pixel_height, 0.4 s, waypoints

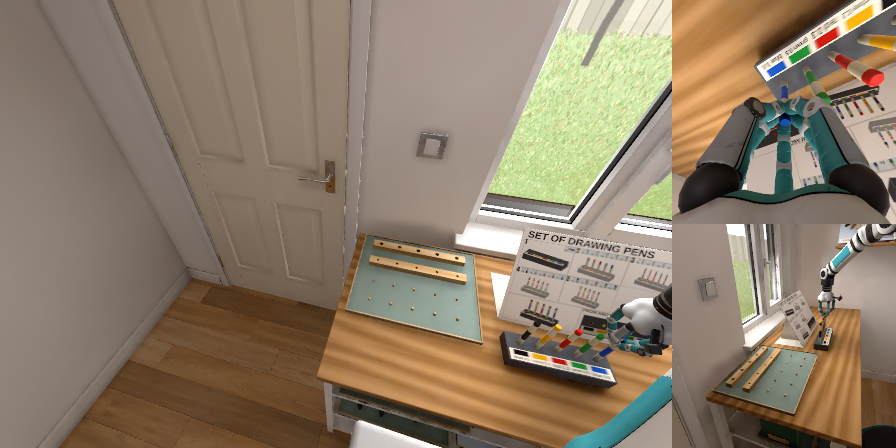R 707 696 323, 0 100 0, 14 0 99, 9, tips 0 -10 147, 11 -3 146, 7 11 147, -8 11 147, -11 -3 147. Base. Camera 845, 0 68 73, 100 0 0

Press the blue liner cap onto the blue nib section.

R619342141500500500491t500512493i486505491m490485489r511486490l513505492 B500500500
